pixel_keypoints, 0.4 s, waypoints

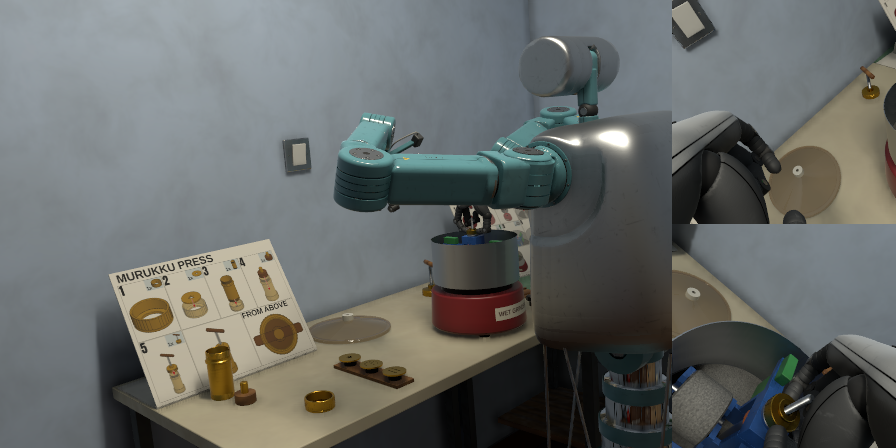R 342 29 1698, 9 99 13, -60 -5 80, 13, tips 16 27 107, 18 66 108, 7 45 63. L 112 -25 1529, 33 91 25, 44 8 -89, 25, tips 16 -19 106, 16 -75 108, 6 -43 74. Base. Camera 528, -10 -99 -14

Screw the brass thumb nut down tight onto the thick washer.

R633446498638518499635515499t500500500i500500500m500500500 L532407500555483498543481502t500500500i500500500m500500500 B500500500
